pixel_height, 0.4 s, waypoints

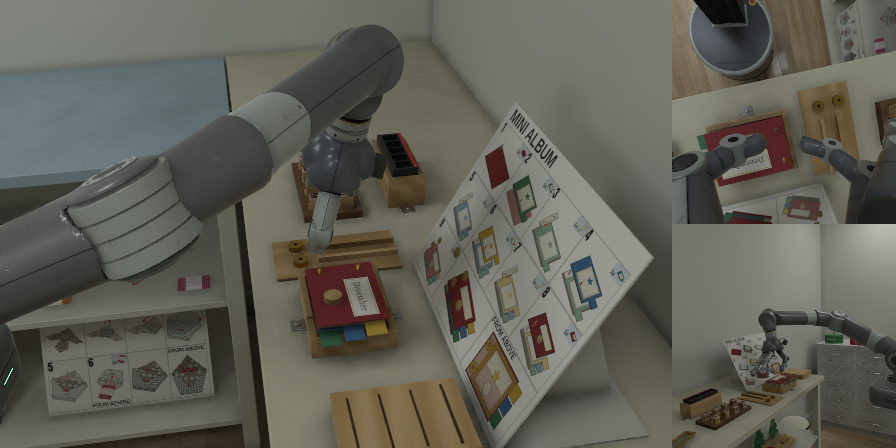R -42 637 1024, -24 97 6, 12 -4 99, 39, tips 0 -34 158, 30 125 157, 0 29 160, -30 125 157. Base. Camera 746, -2 52 86, 100 3 0

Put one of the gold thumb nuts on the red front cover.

R306226099501440487501t500500500i500500501m500499500r500500501 B499500500
